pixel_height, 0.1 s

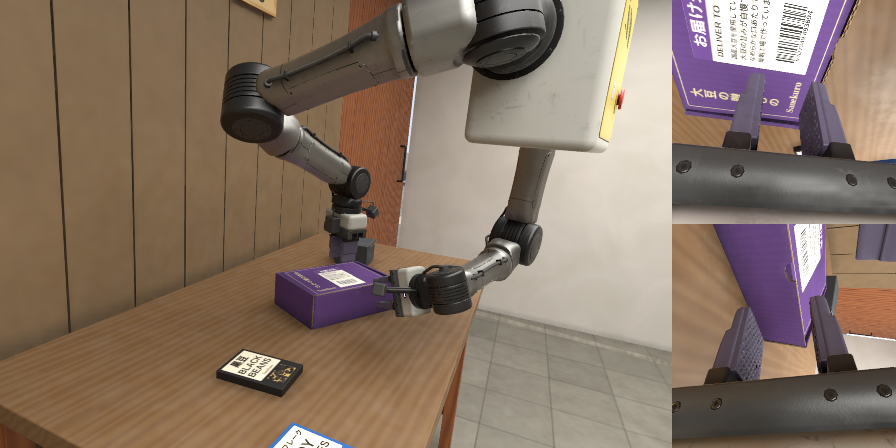R 131 326 870, -56 34 75, -21 -94 28, 40. L 36 276 962, -1 100 2, 60 2 -80, 31. Base. Camera 424, 2 21 98, 100 -8 0

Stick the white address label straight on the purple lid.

R389286114500500500500 L327241179499500500539 B500500500
